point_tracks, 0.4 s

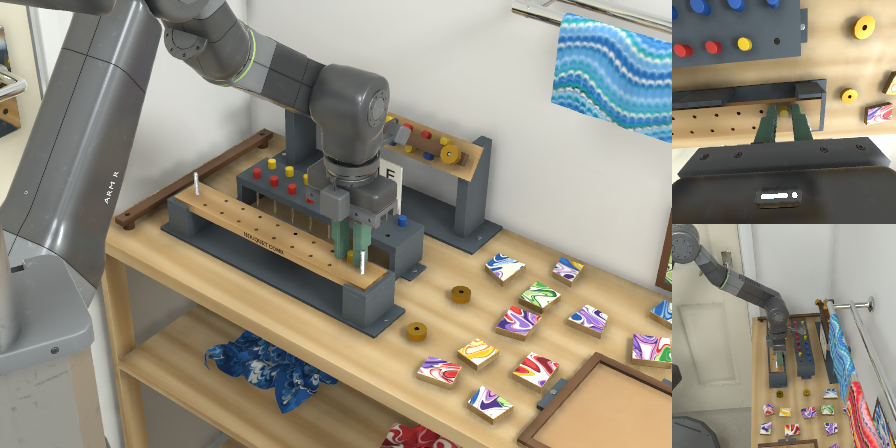R 20 37 1464, 0 82 57, 79 35 -51, 20. Camera 944, 1 -82 -57
0: (350.9, 173.5, 1.395)
1: (338.1, 245.6, 1.474)
2: (362.1, 256.7, 1.454)

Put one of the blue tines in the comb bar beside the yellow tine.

0: (361.9, 152.2, 1.397)
1: (348.5, 225.4, 1.475)
2: (372.6, 236.2, 1.455)
